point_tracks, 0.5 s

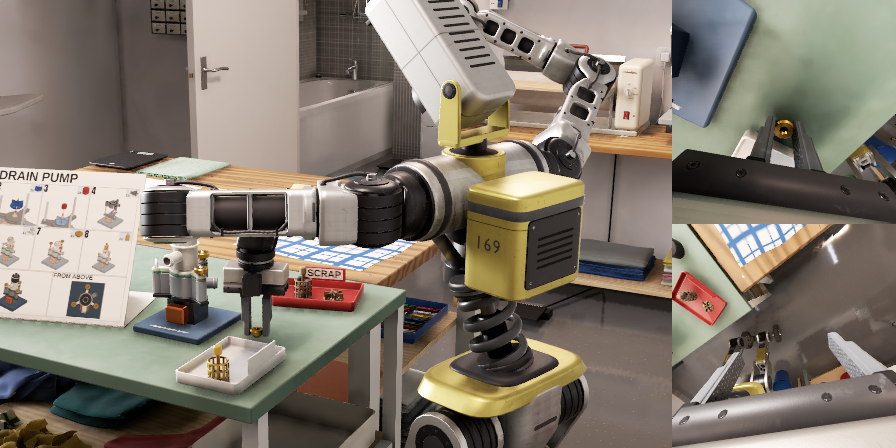R 255 -228 2060, 0 96 27, 74 -18 65, 110. L -143 189 1796, -1 96 27, 99 4 -13, 23. Base. Camera 704, 0 -96 -27
0: (459.9, 55.3, 2.027)
1: (436.8, 117.0, 2.018)
2: (477.8, 110.1, 2.103)
10: (255.0, 264.3, 1.763)
11: (267.6, 327.9, 1.793)
12: (244.4, 326.6, 1.799)
base: (0.000, 0.000, 0.000)

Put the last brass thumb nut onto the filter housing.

0: (460.0, 55.3, 2.027)
1: (436.9, 117.0, 2.018)
2: (477.9, 110.1, 2.103)
10: (248.5, 220.3, 1.746)
11: (255.2, 284.2, 1.781)
12: (244.2, 285.1, 1.776)
